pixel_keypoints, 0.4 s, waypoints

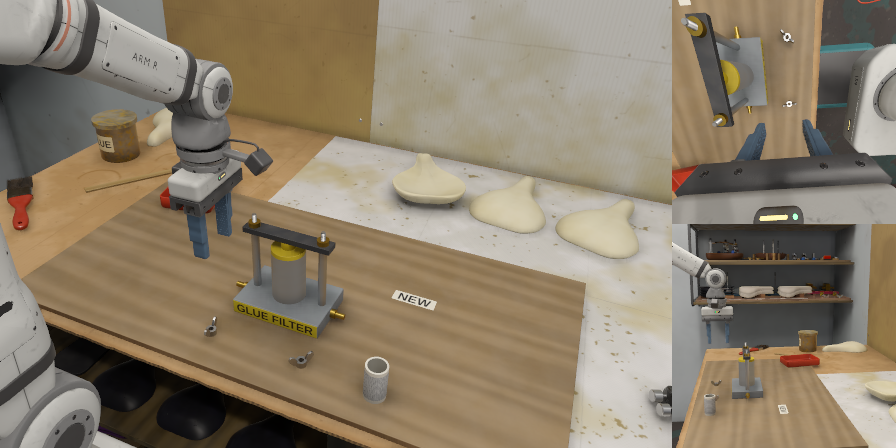R -178 20 832, -3 84 54, -36 50 -79, 52. Base. Camera 657, 3 -84 -54

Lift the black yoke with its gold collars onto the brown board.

R443380560455473548436501561
